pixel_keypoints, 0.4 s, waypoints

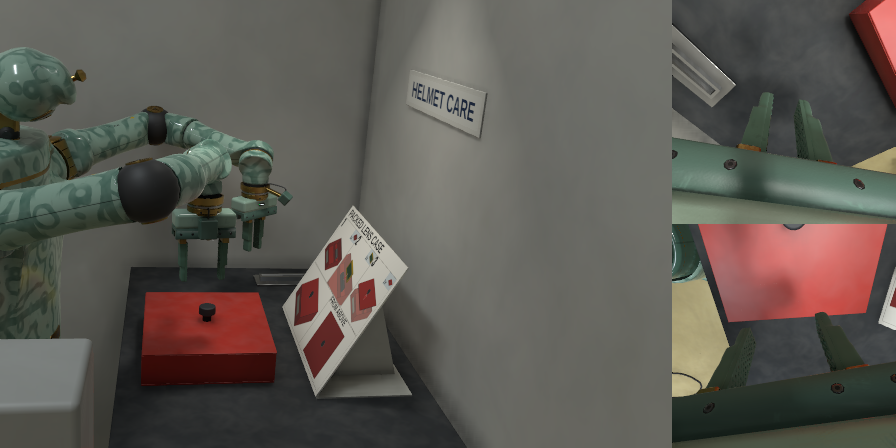R -252 93 1371, -8 97 23, 92 -2 38, 60. L -202 50 1756, -8 95 29, -63 18 -76, 23. Base. Camera 704, 9 -96 -28

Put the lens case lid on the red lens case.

done
